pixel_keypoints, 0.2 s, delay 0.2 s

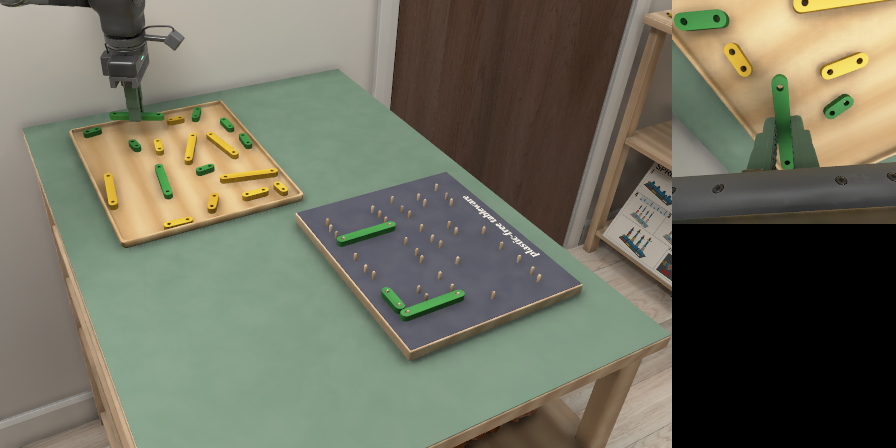R -368 -206 1290, -4 81 59, 3 59 -81, 13. Base. Camera 654, 3 -81 -59

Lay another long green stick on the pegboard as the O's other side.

R321238459329330458328337466
